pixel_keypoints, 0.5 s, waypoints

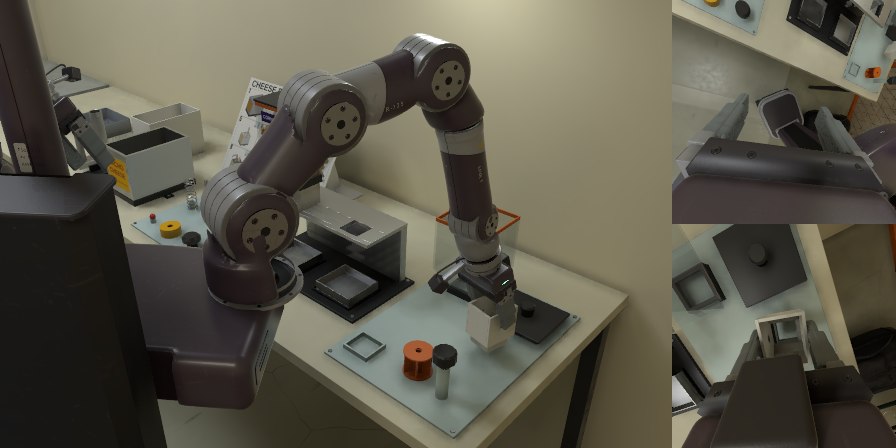R 286 157 1150, 29 74 61, 53 40 -74, 62. L -450 -116 1157, 43 72 54, 76 4 -65, 94. Base. Camera 792, -2 -87 -49

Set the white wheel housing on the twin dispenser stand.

R613463504602536492639545514 L210324500270403500240405500
